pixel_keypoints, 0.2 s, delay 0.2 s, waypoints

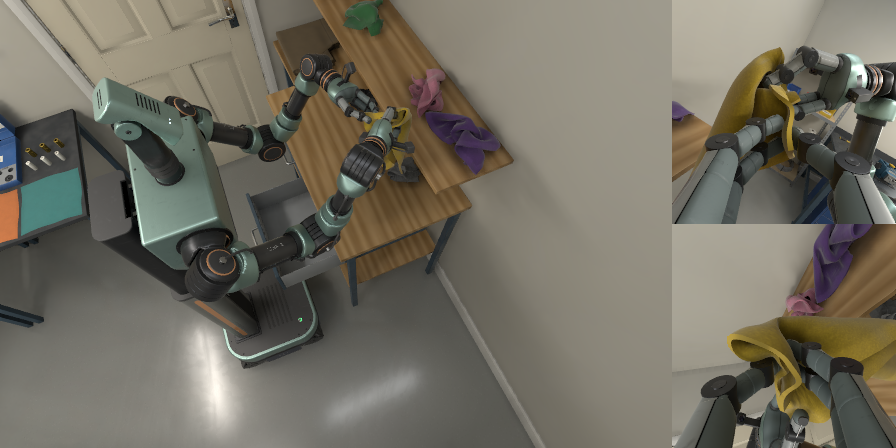R 147 -262 969, 40 -60 69, 1 76 65, 0, tips 0 -7 146, 12 7 147, -12 9 147. L 88 -278 1010, 61 71 -35, -74 36 -57, 0, tips 0 11 147, 12 -8 149, -12 -5 147. Base. Camera 2148, -6 -44 -90

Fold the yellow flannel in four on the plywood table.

R542375500557338500557349500t500522488i500481491m500482492 L504300500531340502534339498t500474486i500522489m500520490 B500500500
